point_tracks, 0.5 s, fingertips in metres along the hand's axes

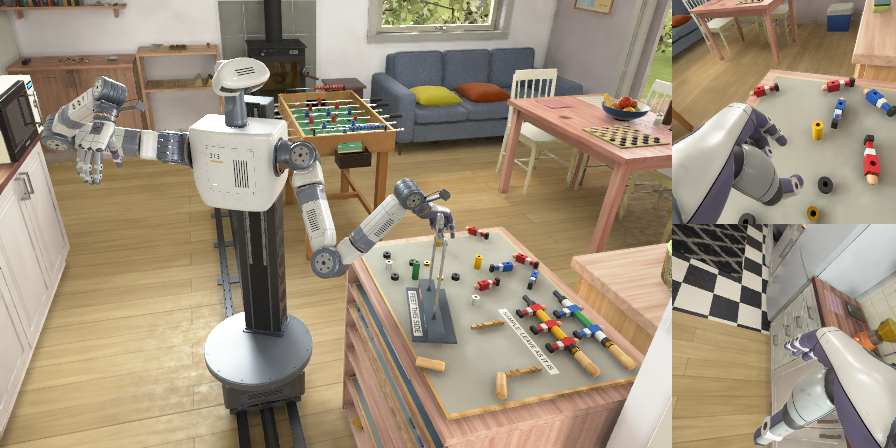R -641 -147 1405, -2 87 49, -18 48 -86, 96, tips 15 -12 123, 21 106 124, 4 106 125, -13 107 122, -28 104 102. L 350 45 1557, 35 90 24, -57 41 -71, 25, tips 15 -19 124, 15 -75 125, 6 -43 74, -10 -40 65, -22 -39 60. Base. Camera 932, 2 -87 -49
0: (97.4, 129.6, 1.346)
1: (118.0, 162.9, 1.455)
2: (94.4, 179.1, 1.355)
3 thumb: (0.015, -0.012, 0.123)
4 index: (0.021, 0.106, 0.124)
5 middle: (0.004, 0.106, 0.125)
6 ring: (-0.013, 0.107, 0.122)
7 little: (-0.028, 0.104, 0.102)
10: (435.7, 202.3, 1.528)
11: (444.5, 240.7, 1.541)
12: (450.5, 234.5, 1.573)
13 thumb: (0.015, -0.019, 0.124)
14 index: (0.015, -0.075, 0.125)
15 middle: (0.006, -0.043, 0.074)
16 ring: (-0.010, -0.040, 0.065)
17 little: (-0.022, -0.039, 0.060)
base: (0.000, 0.000, 0.000)

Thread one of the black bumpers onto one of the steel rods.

10: (436.1, 223.9, 1.552)
11: (445.8, 262.1, 1.552)
12: (453.8, 256.2, 1.580)
17 little: (-0.021, -0.040, 0.060)
